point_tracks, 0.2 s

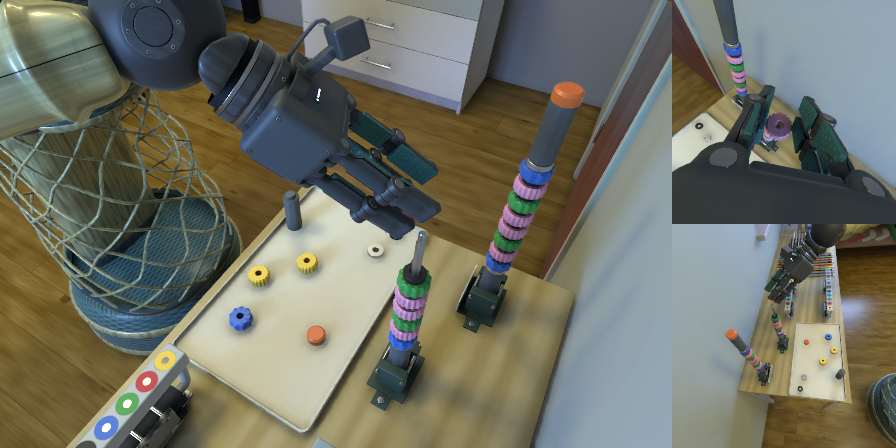R 61 -28 409, 78 47 42, -10 75 -65, 35. Camera 663, -2 -66 -75
0: (293.1, 115.5, 0.359)
1: (403.3, 171.0, 0.427)
2: (403.4, 214.9, 0.391)

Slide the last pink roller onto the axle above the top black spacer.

0: (320.5, 121.0, 0.359)
1: (426.3, 178.7, 0.425)
2: (428.0, 216.7, 0.394)
